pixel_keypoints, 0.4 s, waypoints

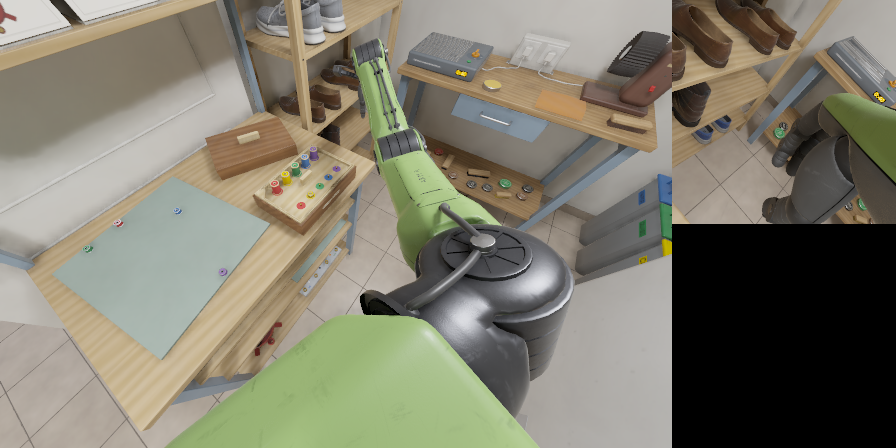R 99 -393 773, 2 53 85, 29 -82 50, 30, tips 15 25 124, 24 69 125, 6 69 126, -10 40 66. Base. Camera 1472, 0 -53 -85

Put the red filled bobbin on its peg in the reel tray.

R530289540525346538528337531t500500500i500500500m501500500r500500500 B500500499
